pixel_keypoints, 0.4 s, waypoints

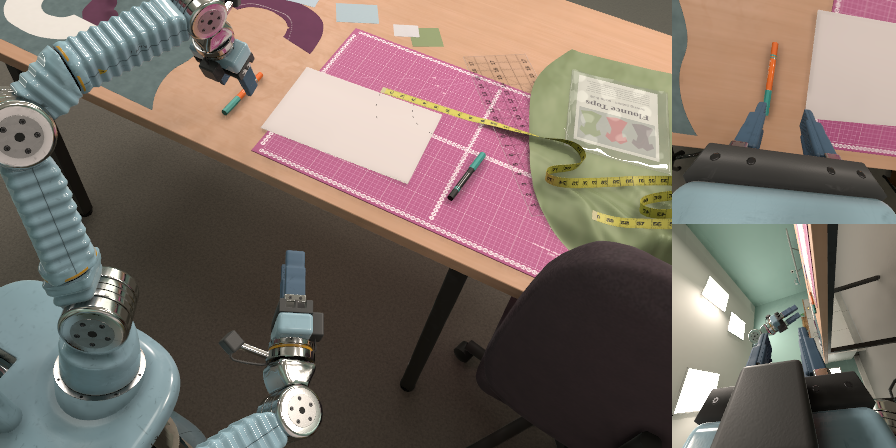R -67 65 905, -1 -87 49, -21 48 85, 40. L -187 -271 1113, 12 28 95, 88 42 -23, 49. Camera 1608, 7 -58 -81

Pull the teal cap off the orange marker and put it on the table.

R454674500 L369225505403289504373269504
